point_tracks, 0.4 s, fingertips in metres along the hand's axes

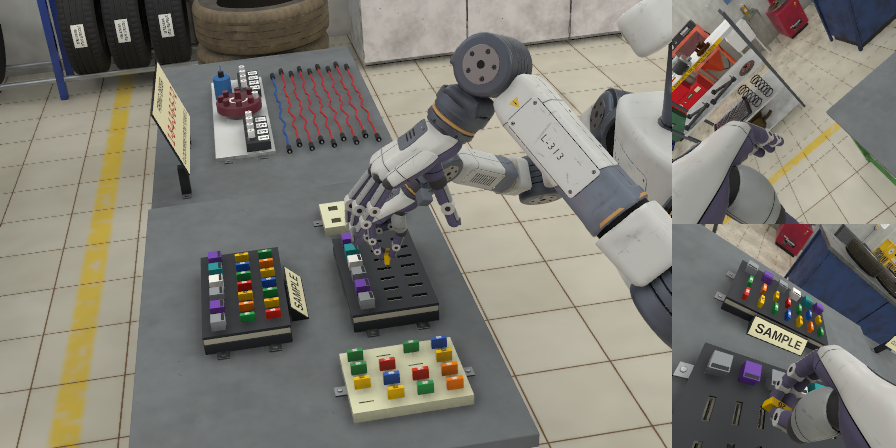R 102 54 1850, 7 87 49, -98 -3 19, 4, tips 15 38 124, 23 57 126, 6 57 125, -10 42 56, -22 42 51. L 84 -2 1129, 8 87 49, 100 -9 -2, 96, tips 15 12 123, 21 -106 124, 4 -106 125, -13 -107 122, -28 -104 102. Base. Camera 1922, -8 -87 -49
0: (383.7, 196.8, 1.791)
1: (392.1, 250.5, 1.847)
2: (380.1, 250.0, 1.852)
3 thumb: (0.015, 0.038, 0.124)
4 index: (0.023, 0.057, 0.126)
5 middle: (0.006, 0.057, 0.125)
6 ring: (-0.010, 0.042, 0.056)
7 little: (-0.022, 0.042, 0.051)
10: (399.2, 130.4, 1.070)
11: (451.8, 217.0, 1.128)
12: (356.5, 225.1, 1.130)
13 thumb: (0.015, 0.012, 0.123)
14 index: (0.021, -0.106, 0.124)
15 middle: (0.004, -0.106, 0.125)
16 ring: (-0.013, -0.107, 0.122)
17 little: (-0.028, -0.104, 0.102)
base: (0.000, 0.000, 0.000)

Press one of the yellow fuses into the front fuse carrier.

0: (374.0, 175.1, 1.879)
1: (379.8, 228.0, 1.932)
2: (374.1, 224.3, 1.947)
3 thumb: (0.017, 0.053, 0.119)
4 index: (0.022, 0.048, 0.122)
5 middle: (0.006, 0.049, 0.122)
6 ring: (-0.011, 0.042, 0.056)
7 little: (-0.021, 0.041, 0.052)
10: (399.0, 130.5, 1.070)
11: (451.6, 217.1, 1.128)
12: (356.2, 225.3, 1.130)
